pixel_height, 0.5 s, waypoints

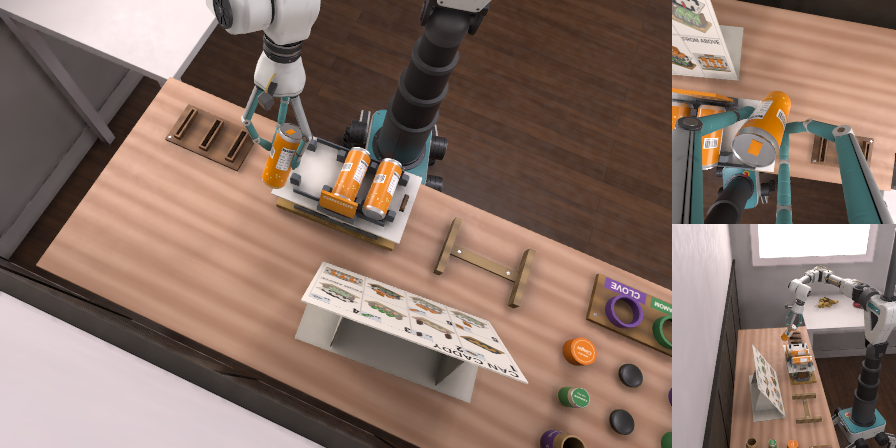R -63 770 433, -10 95 -28, -72 12 68, 31, tips 0 -54 200, 5 3 195, -5 3 196. Base. Camera 991, 7 94 34, 100 -7 0

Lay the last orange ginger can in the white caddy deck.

R295148236508460510485t500509499i492493496m508495496 B500500500
